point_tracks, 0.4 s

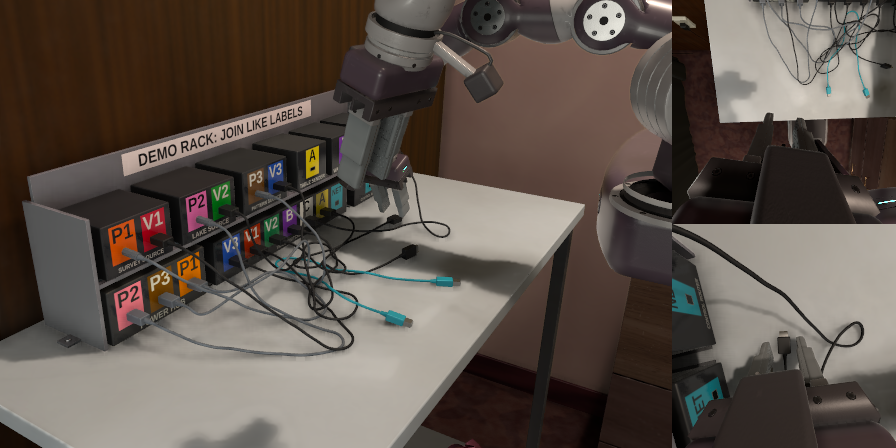R 115 -36 1296, 25 72 65, 81 21 -55, 35. L 30 -58 665, -22 80 56, 69 -27 67, 30. Base. Camera 490, 1 -93 -38
0: (380.2, 158.3, 1.218)
1: (381.0, 202.4, 1.311)
2: (404.6, 207.9, 1.281)
10: (395.8, 56.1, 0.598)
11: (380.1, 161.5, 0.682)
12: (347.5, 172.1, 0.648)
base: (0.000, 0.000, 0.000)

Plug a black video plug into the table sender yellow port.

0: (380.2, 168.0, 1.225)
1: (380.7, 211.3, 1.318)
2: (404.1, 217.1, 1.288)
10: (395.6, 56.0, 0.598)
11: (380.0, 161.4, 0.682)
12: (347.5, 172.0, 0.648)
